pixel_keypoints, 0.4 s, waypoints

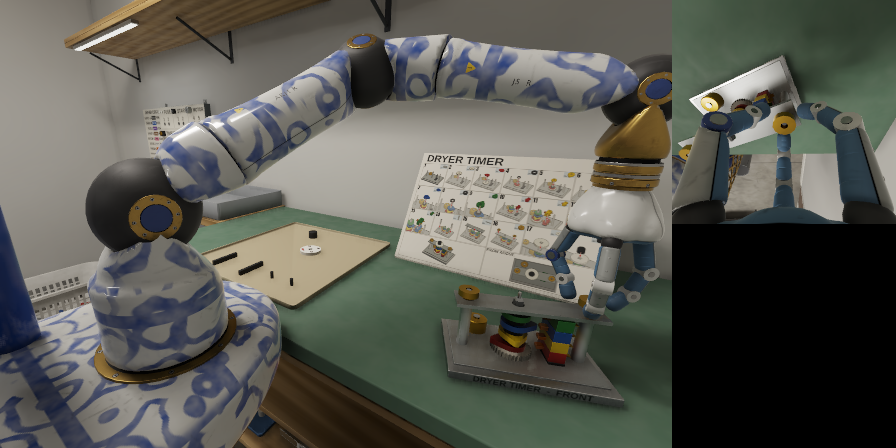R 337 98 405, 0 96 29, 40 26 -88, 36, tips 0 -26 147, 22 13 147, -23 13 147. Base. Camera 320, 0 -96 -29

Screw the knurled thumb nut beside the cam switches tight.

R774478501725605457777613551t500500500i500500500m500500500 B500500499
